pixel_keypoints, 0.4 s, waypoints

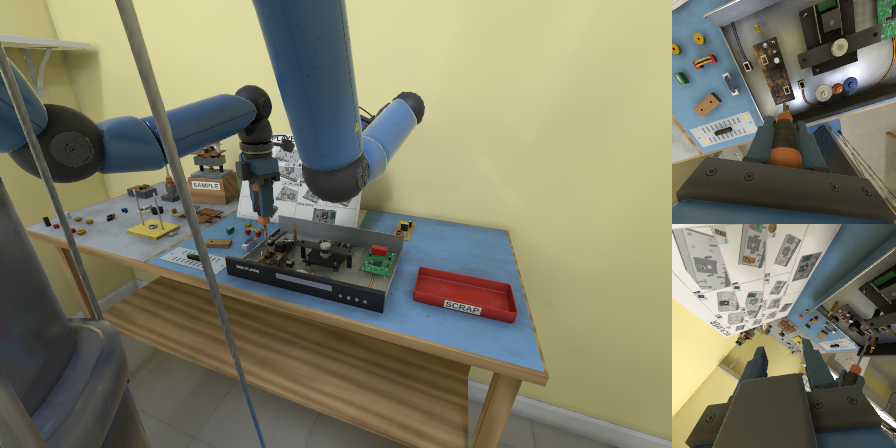R 5 -173 820, -68 35 64, 11 92 -39, 50. L -169 -36 710, -1 90 43, 65 33 -69, 30. Base. Camera 436, 1 -90 -43

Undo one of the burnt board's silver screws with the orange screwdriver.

R535366500 L421396498426475509426471487 B500500500
